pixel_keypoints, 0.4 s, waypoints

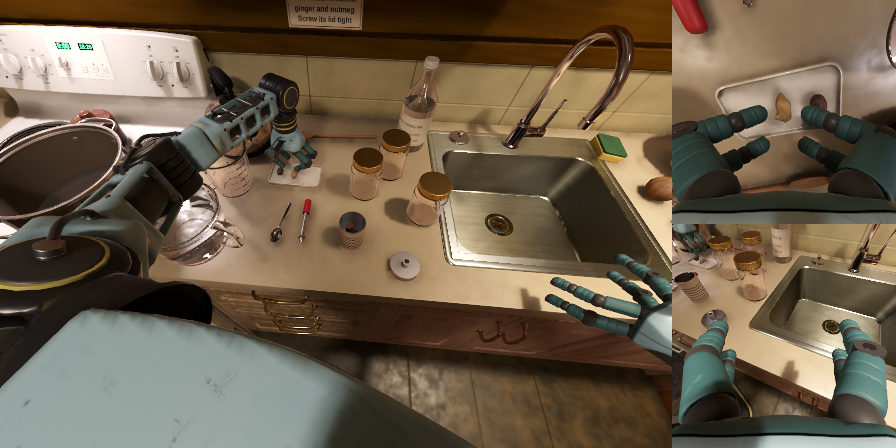R 419 94 435, -28 -44 85, 95 -26 17, 112, tips 19 -66 131, 19 66 131, -19 66 131, -19 -66 131. L -124 -165 762, 1 56 83, -94 -27 19, 28, tips 19 22 109, 19 -22 109, -19 -22 109, -19 22 109. Base. Head 27 56. Camera 577, 0 -55 -83

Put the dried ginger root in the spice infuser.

Rt500500500i500500500m500500500r500500500 L453381551453427543465432546t500495499i500505499m500505499r500494499 B500500500
